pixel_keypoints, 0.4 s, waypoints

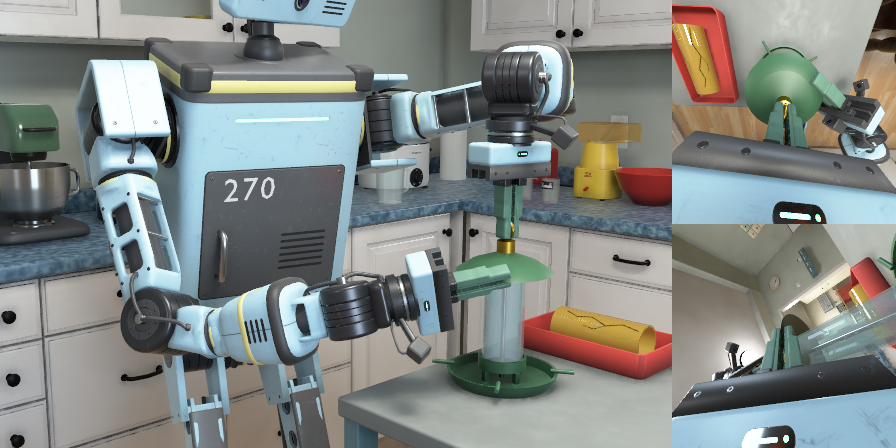R 221 71 1103, 98 -22 0, 17 78 60, 5. L 239 7 1146, 0 99 17, -86 9 -50, 4. Base. Camera 422, 0 -99 -17

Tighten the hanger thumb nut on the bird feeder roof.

R574606500662569501662586499 L672379500660507508676508492 B500501500
